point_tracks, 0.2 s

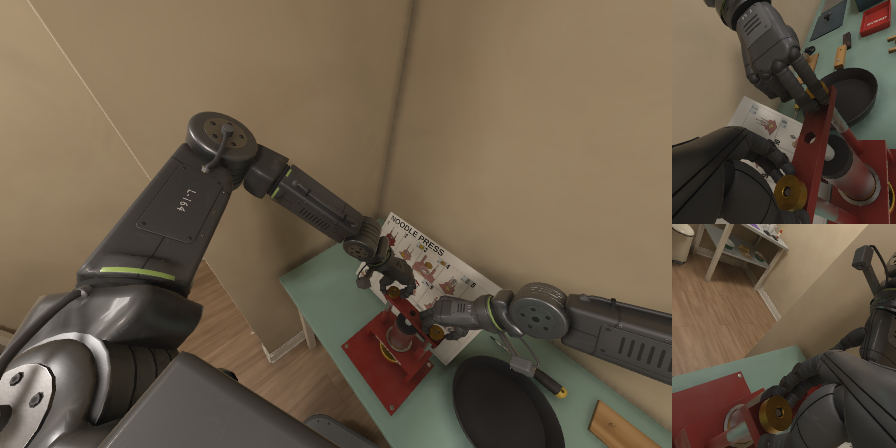R 226 238 494, 1 71 70, -90 -30 31, 32, tips 12 17 105, 20 62 105, 5 61 105, -8 33 56, -18 33 50. L 146 171 564, -2 72 70, -99 -8 6, 32, tips 13 -17 104, 20 -61 106, 6 -62 106, -8 -33 56, -18 -33 50. Base. Camera 802, 0 -71 -70
0: (457.9, 306.1, 0.410)
1: (449.8, 336.1, 0.486)
2: (425.3, 325.7, 0.502)
3: (0.012, 0.017, 0.105)
4: (0.020, 0.062, 0.105)
5: (0.005, 0.061, 0.105)
6: (-0.008, 0.033, 0.056)
7: (-0.018, 0.033, 0.050)
10: (404.1, 262.5, 0.480)
11: (382.7, 289.8, 0.565)
12: (403.3, 291.8, 0.562)
13: (0.013, -0.017, 0.104)
14: (0.020, -0.061, 0.106)
15: (0.006, -0.062, 0.106)
16: (-0.008, -0.033, 0.056)
17: (-0.018, -0.033, 0.050)
base: (0.000, 0.000, 0.000)

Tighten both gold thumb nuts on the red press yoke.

0: (457.6, 305.7, 0.409)
1: (448.6, 332.5, 0.490)
2: (424.4, 328.6, 0.496)
3: (0.013, 0.018, 0.105)
4: (0.020, 0.061, 0.105)
5: (0.005, 0.060, 0.105)
7: (-0.017, 0.033, 0.049)
10: (403.8, 262.1, 0.480)
11: (383.6, 292.1, 0.561)
12: (403.1, 288.8, 0.567)
15: (0.006, -0.061, 0.106)
16: (-0.009, -0.034, 0.055)
